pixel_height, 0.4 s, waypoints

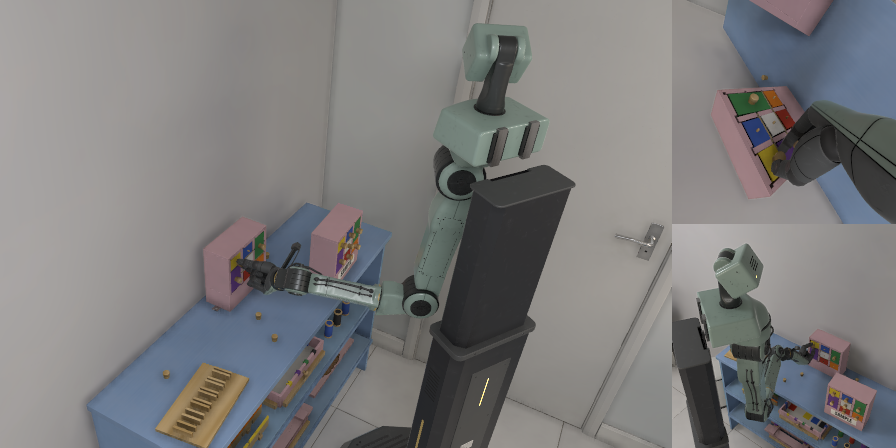R -193 1195 1463, -90 0 44, 22 86 45, 5, tips 20 39 149, 21 72 151, 8 54 77, -14 52 68. Base. Camera 1375, 4 57 82, 100 -8 0

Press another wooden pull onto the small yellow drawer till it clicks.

R241263180500500500495t501507498i501492498m500500499r500500500
